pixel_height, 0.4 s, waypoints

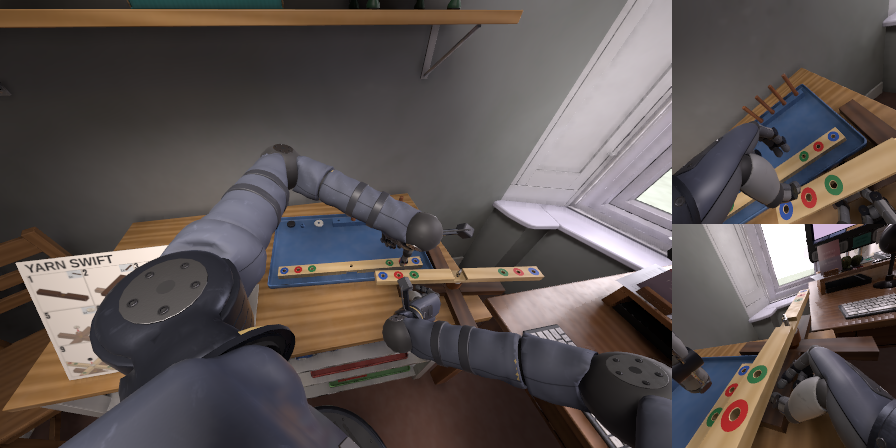R 238 605 354, -1 60 80, 100 -1 3, 1, tips 19 34 124, 17 56 124, 6 44 73, -10 41 65, -21 39 58. L 180 496 402, 4 100 1, 5 0 -100, 45, tips 15 -17 125, 23 -76 125, 6 -77 125, -10 -41 66, -21 -40 59. Base. Head 46 44. Camera 639, 0 69 72, 100 0 0

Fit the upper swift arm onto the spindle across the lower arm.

R413290022498500501505t497498501i498505502m500500500r500500500l501500500 L364250123499497503499t500500500i500500500m500499500r500500500l500500499
